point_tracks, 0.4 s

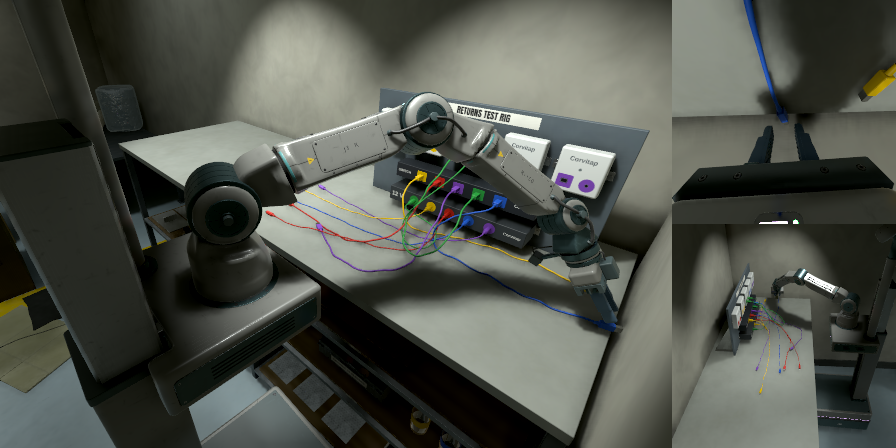R 566 181 714, 48 87 6, 62 -39 68, 30. Base. Camera 551, 2 -86 -51
0: (583.2, 259.9, 0.707)
1: (607.7, 317.1, 0.697)
2: (609.5, 303.7, 0.731)
base: (0.000, 0.000, 0.000)

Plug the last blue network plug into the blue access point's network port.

0: (582.3, 269.9, 0.710)
1: (602.7, 326.3, 0.708)
2: (603.2, 312.0, 0.743)
